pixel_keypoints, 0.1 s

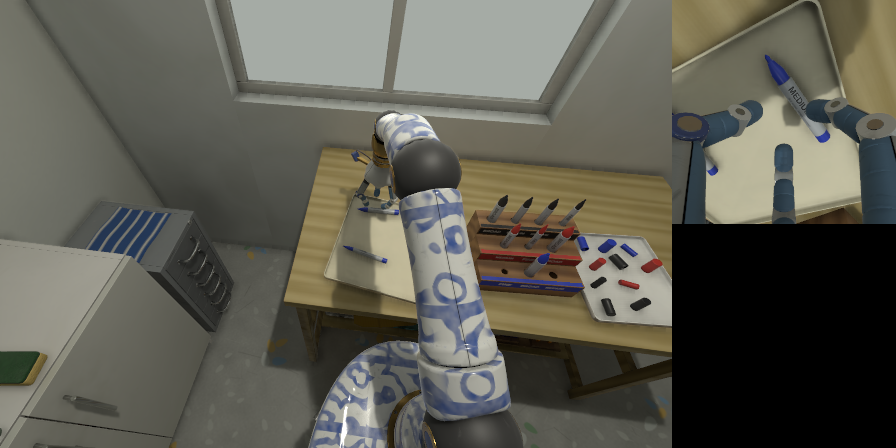R 119 -72 912, -3 62 78, 95 -23 22, 43, tips 0 -29 147, 26 15 147, -26 15 146. Base. Camera 750, 0 -61 -79

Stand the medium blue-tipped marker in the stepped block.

R543420506530468507546461504t500500500i500500499m501499500 B500500500
